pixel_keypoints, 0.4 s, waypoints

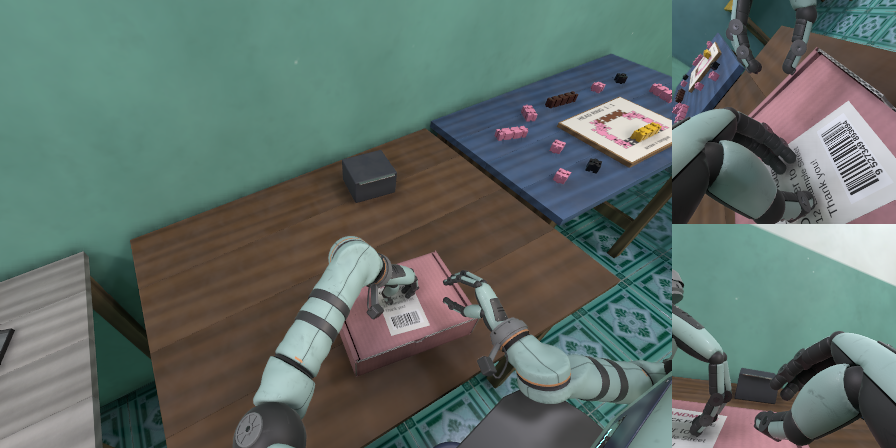R 224 134 711, -61 -3 80, 11 -99 5, 22, tips 13 22 105, 18 57 106, 4 57 105. L 133 154 759, 6 66 75, -90 36 -25, 27, tips 13 -19 104, 18 -59 105, 3 -59 105. Base. Camera 768, -5 -66 -75

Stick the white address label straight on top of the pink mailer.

R683574547623576541625547541t500500500i500500500m500500500 L567556495551614494573598496t500500500i500500500m500499500 B500500500
